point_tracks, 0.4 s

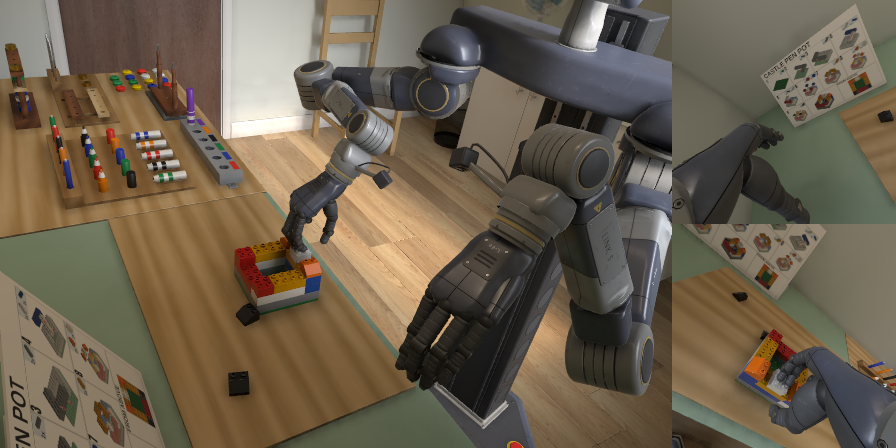R -47 34 1046, -8 82 57, -88 21 -42, 33, tips 15 21 124, 23 68 124, 6 69 123, -10 40 66, -21 39 60. L 119 131 607, -12 82 55, 74 -30 61, 96, tips 15 12 123, 21 -106 124, 4 -106 125, -13 -107 122, -28 -104 102. Base. Camera 718, 12 -82 -55
0: (314.1, 187.7, 0.978)
1: (323.0, 237.2, 1.057)
2: (298.3, 243.4, 1.035)
3: (0.015, 0.021, 0.124)
4: (0.023, 0.068, 0.124)
5: (0.006, 0.069, 0.123)
6: (-0.010, 0.040, 0.066)
7: (-0.021, 0.039, 0.060)
10: (467.7, 255.2, 0.541)
11: (470.5, 318.2, 0.643)
12: (406.9, 362.5, 0.572)
13: (0.015, 0.012, 0.123)
14: (0.021, -0.106, 0.124)
15: (0.004, -0.106, 0.125)
16: (-0.013, -0.107, 0.122)
17: (-0.028, -0.104, 0.102)
base: (0.000, 0.000, 0.000)

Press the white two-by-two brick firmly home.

0: (310.8, 194.2, 0.982)
1: (324.7, 241.3, 1.066)
2: (294.6, 249.9, 1.040)
3: (0.015, 0.020, 0.124)
4: (0.024, 0.082, 0.126)
5: (0.007, 0.081, 0.129)
10: (466.4, 255.4, 0.541)
11: (469.5, 318.3, 0.642)
12: (405.7, 362.8, 0.572)
